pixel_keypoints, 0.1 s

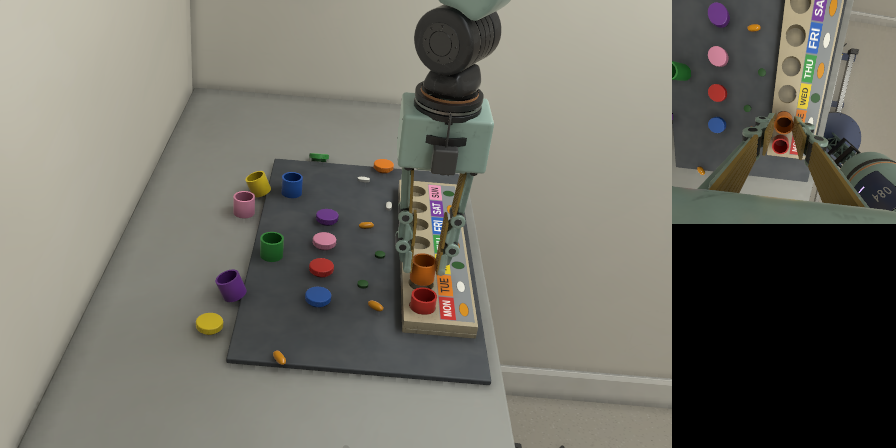R 132 46 1215, -6 84 54, 100 8 -1, 36. Base. Camera 766, 7 -84 -54

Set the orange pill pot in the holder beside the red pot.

R598443500571545500603549500 B500500500
